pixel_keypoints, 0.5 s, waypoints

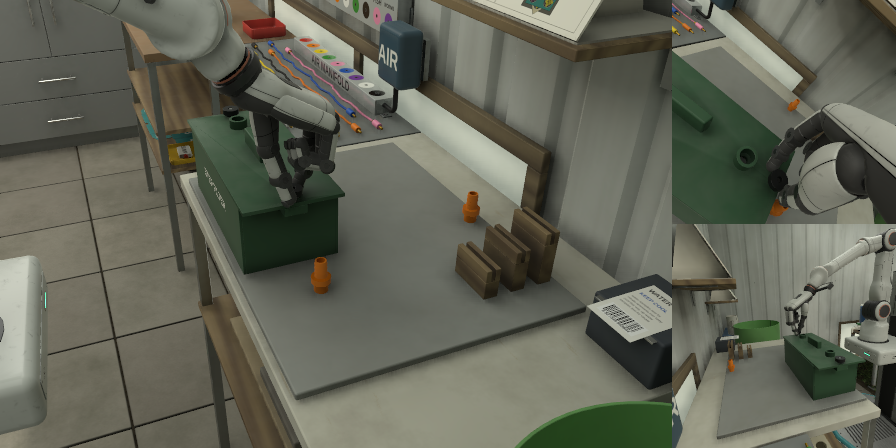R -63 -55 953, -1 85 52, 88 -24 41, 0, tips 4 53 177, 39 83 179, 9 63 99, -14 58 89, -31 58 80. Base. Camera 612, 0 -85 -52

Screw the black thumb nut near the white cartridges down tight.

R454325500448445499463439501t514504498i490494497m500500500r500500500l501500500 B500500500
